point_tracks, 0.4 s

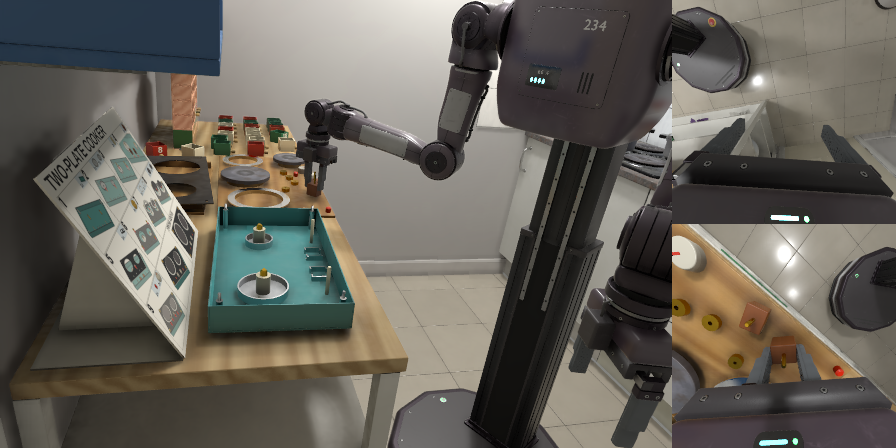R -63 -115 1376, -9 91 40, 84 29 -46, 34. L 322 210 579, -9 91 40, -5 40 -92, 110. Base. Camera 496, 10 -91 -40
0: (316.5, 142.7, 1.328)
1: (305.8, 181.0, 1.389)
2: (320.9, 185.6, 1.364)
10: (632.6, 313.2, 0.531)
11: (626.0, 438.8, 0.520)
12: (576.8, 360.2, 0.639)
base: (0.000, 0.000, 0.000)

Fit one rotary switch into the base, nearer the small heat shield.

0: (316.0, 120.9, 1.286)
1: (306.4, 162.0, 1.342)
2: (318.9, 165.0, 1.327)
10: (632.9, 313.1, 0.531)
11: (626.2, 438.7, 0.519)
12: (576.9, 360.2, 0.639)
